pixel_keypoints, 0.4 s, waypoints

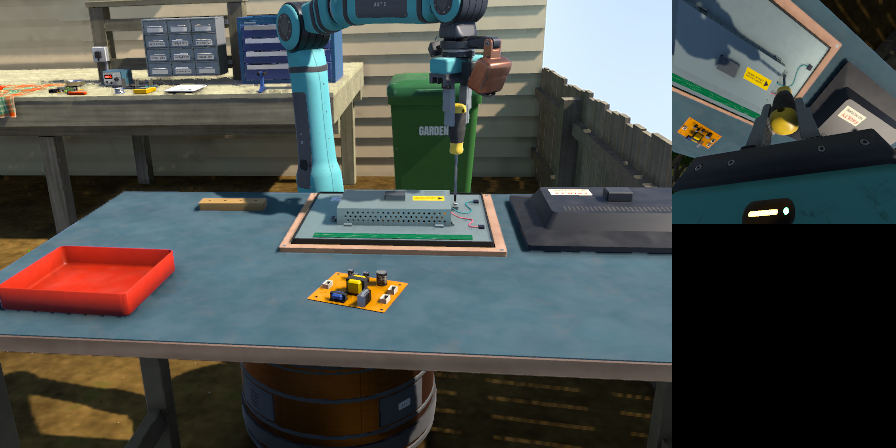R 242 -212 1281, 4 95 32, 80 -22 55, 31. Base. Camera 1296, -4 -94 -33

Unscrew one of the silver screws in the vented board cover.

R622250501615341514624342487 B500500500
